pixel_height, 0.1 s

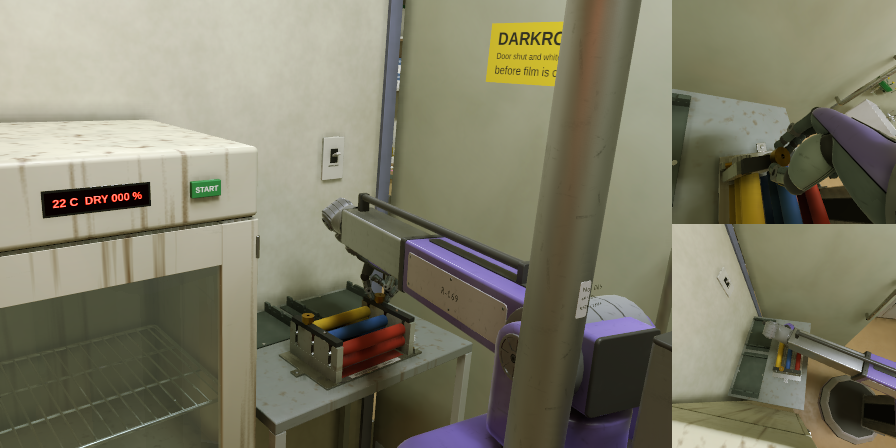R 134 541 1330, -1 100 0, 100 1 -2, 20, tips 16 29 122, 24 63 122, 7 65 122, -8 29 64, -17 31 56. Base. Camera 652, 1 26 96, 100 -5 0

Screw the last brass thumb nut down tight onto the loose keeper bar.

R380294111499544500485t499514495i498494499m499494498r500500499l501500501 B500500500
